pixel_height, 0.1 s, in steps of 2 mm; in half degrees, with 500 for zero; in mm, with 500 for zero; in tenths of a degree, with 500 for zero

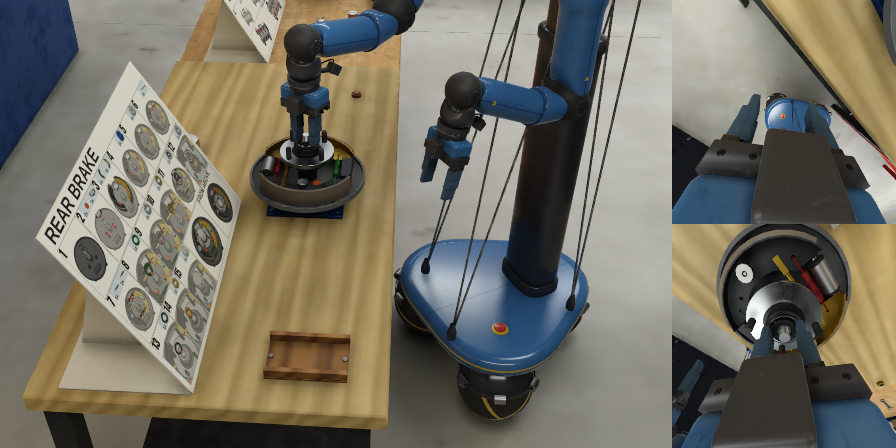R -73 1018 1562, 0 100 0, -82 0 57, 34. L 208 1090 1476, -18 98 -11, -51 0 86, 65. Base. Camera 2038, -1 63 78, 100 1 0

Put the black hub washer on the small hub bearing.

R305135510500500500510 L436184474 B500500500
